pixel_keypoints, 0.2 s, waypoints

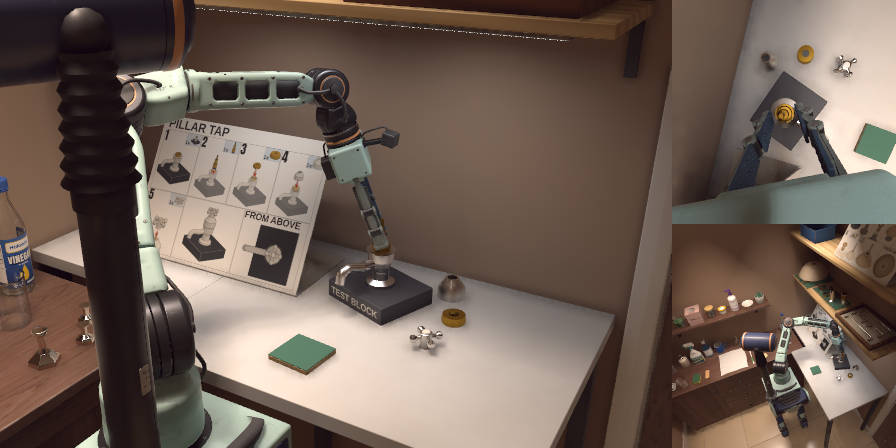R 76 14 1364, 34 87 36, -2 39 -92, 40. Base. Camera 689, 0 -92 -39

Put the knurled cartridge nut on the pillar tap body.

R519409495 B500500500
